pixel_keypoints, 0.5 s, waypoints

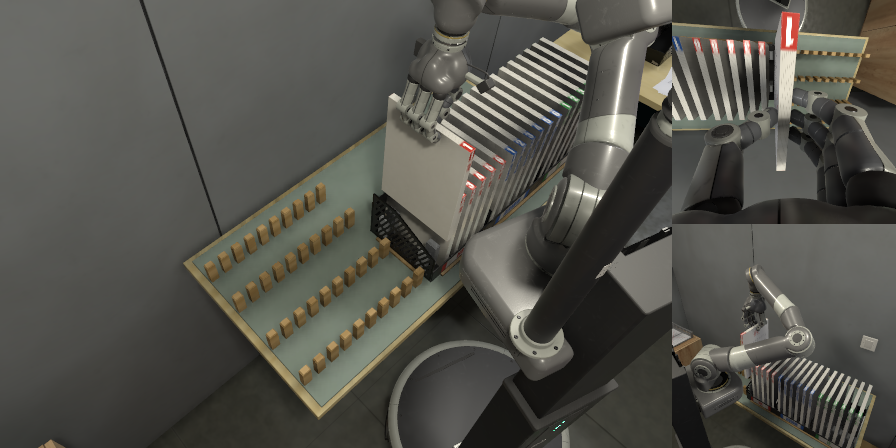R 185 -202 1068, -5 62 78, -74 50 -45, 10, tips 0 -18 176, 30 15 178, 0 15 178, -30 15 178. Base. Camera 1261, -2 -58 -82

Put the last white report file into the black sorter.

R592337603584398592578405597t500522490i500489495m500491497r500489496 B500500500
